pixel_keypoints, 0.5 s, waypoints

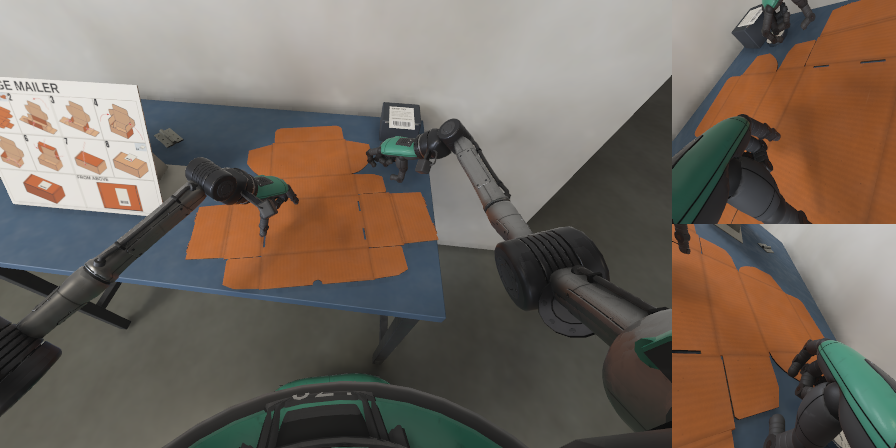R 129 -143 747, -18 48 86, -80 -58 15, 30, tips 16 16 108, 16 78 109, 6 43 74, -10 40 66, -21 39 60. L -133 -20 640, -1 59 81, -57 66 -49, 72, tips 15 12 123, 15 -105 124, 6 -44 74, -10 -40 66, -21 -39 60. Base. Head -5 50. Camera 549, 1 -59 -81

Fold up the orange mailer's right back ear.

R561375500553431499537414501t500499500i500501500m500500500r500500500l500500501 L436443534432515527458475530t500500500i500500500m500500500r500500500l500500500 B500500500 E501500
